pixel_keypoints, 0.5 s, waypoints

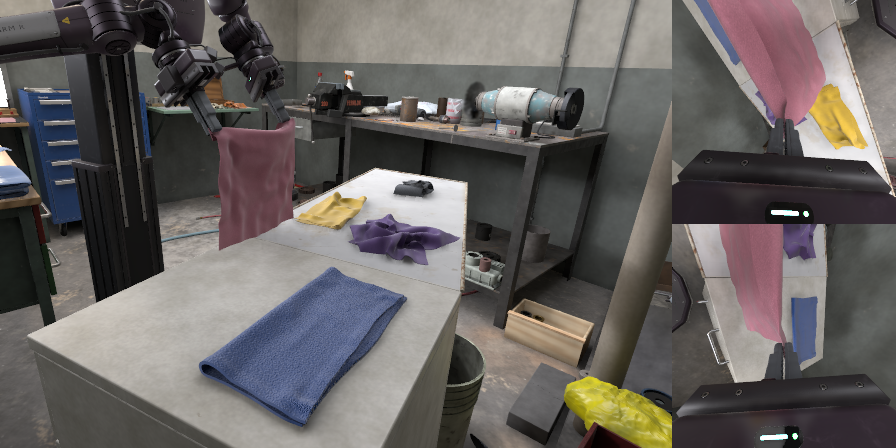R -223 -175 749, 48 88 3, 74 -39 -54, 3. L -119 -239 938, 48 88 3, -37 17 91, 2. Base. Camera 1160, 4 -94 -34

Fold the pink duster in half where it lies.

R342279508367375517376365514 L419280505440356515444350509 B500500500
